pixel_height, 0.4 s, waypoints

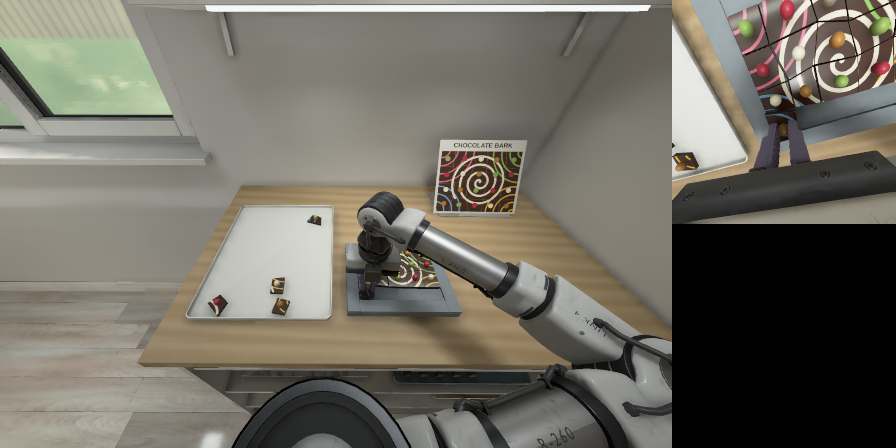R 78 477 307, -1 100 0, 100 1 -9, 13. Base. Head -8 42. Camera 535, 0 67 74, 100 0 0

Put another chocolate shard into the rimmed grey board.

R366287046500500500495 B500500500
